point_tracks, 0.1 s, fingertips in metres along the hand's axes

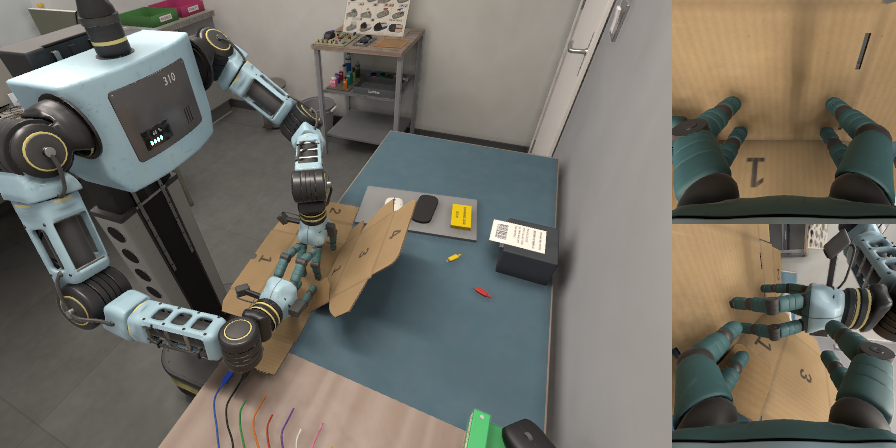R -68 99 769, 41 -46 79, 3 -85 -52, 83, tips 19 -50 131, 19 50 131, -19 50 131, -19 -49 131. L -42 84 880, 6 74 67, 35 -65 68, 85, tips 18 50 131, 19 -51 131, -19 -50 131, -19 50 131. Base. Camera 1467, -6 -74 -67
0: (273.1, 304.5, 0.675)
1: (303.9, 287.1, 0.796)
2: (303.2, 249.2, 0.743)
3 thumb: (0.019, -0.050, 0.131)
4 index: (0.019, 0.050, 0.131)
5 middle: (-0.019, 0.050, 0.131)
6 ring: (-0.019, -0.049, 0.131)
10: (313.2, 221.2, 0.799)
11: (325.9, 242.8, 0.916)
12: (309.5, 273.1, 0.844)
13 thumb: (0.018, 0.050, 0.131)
14 index: (0.019, -0.051, 0.131)
15 middle: (-0.019, -0.050, 0.131)
16 ring: (-0.019, 0.050, 0.131)
base: (0.000, 0.000, 0.000)

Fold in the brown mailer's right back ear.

0: (260.5, 314.1, 0.653)
1: (291.8, 294.0, 0.776)
2: (289.7, 255.3, 0.723)
6 ring: (-0.019, -0.050, 0.131)
10: (313.8, 223.7, 0.806)
11: (326.4, 244.7, 0.923)
12: (309.8, 275.4, 0.850)
13 thumb: (0.018, 0.050, 0.132)
14 index: (0.019, -0.053, 0.130)
